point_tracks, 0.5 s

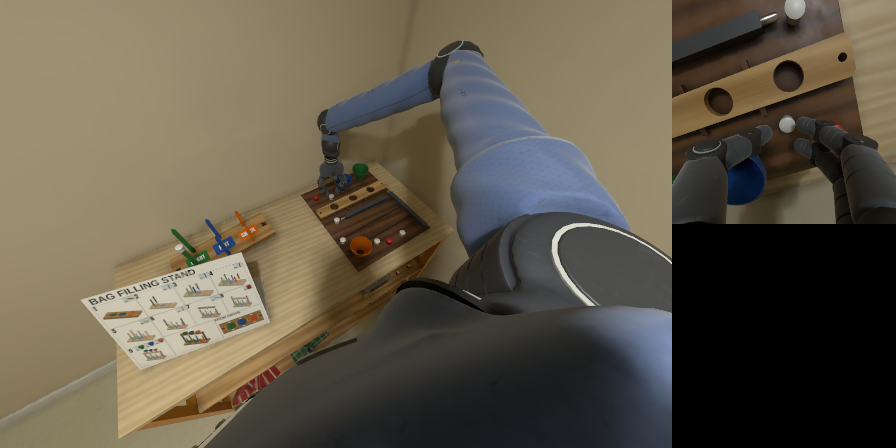R -19 -170 1123, 1 59 80, -99 14 -9, 29, tips 0 -27 176, 15 25 178, -15 25 178. Base. Head -31 53. Camera 866, 0 -60 -80
0: (330.7, 170.2, 1.026)
1: (336.1, 188.4, 1.125)
2: (326.4, 189.6, 1.120)
3: (0.000, -0.027, 0.176)
4: (0.015, 0.025, 0.178)
5: (-0.015, 0.025, 0.178)
base: (0.000, 0.000, 0.000)
head: (-0.548, 0.923)

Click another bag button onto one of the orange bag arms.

0: (330.6, 172.4, 1.037)
1: (336.0, 190.4, 1.135)
2: (326.3, 191.6, 1.130)
5: (-0.015, 0.024, 0.178)
